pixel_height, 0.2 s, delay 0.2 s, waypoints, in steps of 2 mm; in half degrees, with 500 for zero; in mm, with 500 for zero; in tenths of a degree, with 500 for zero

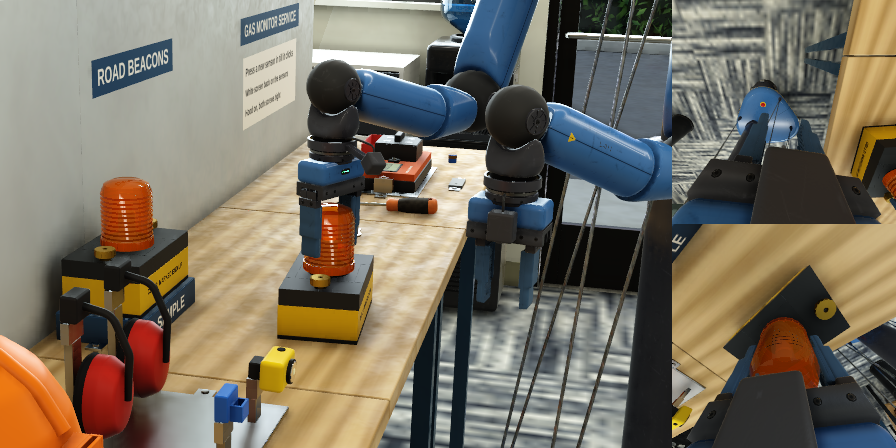R 4 458 1537, 0 100 0, 63 0 78, 72. L 223 454 1317, 0 100 0, -91 0 41, 43. Base. Camera 1426, 1 27 96, 100 -3 0

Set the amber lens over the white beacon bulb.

R329242483500604500495 L503293486501501501500 B500500500
